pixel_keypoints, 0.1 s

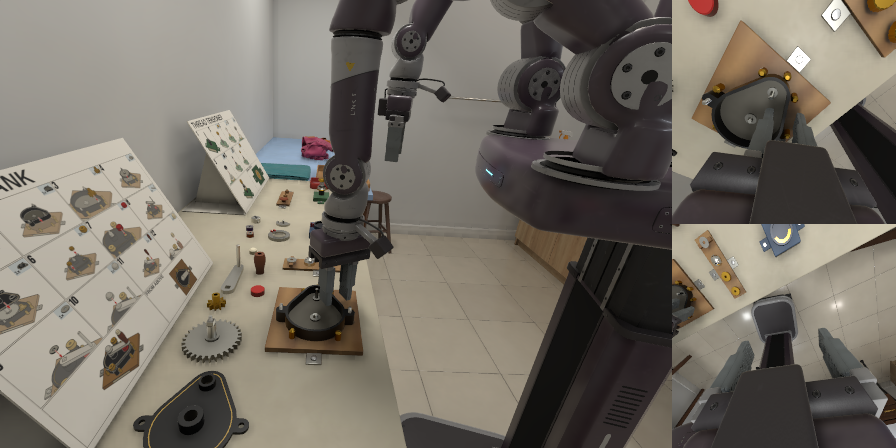R 134 -167 778, -7 92 38, 24 -36 90, 94. L -1 125 603, -8 92 39, 86 -13 49, 30. Base. Camera 387, 7 -92 -38

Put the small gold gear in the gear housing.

R564309500554398500559386500 L492487481497577481476586483 B500500500
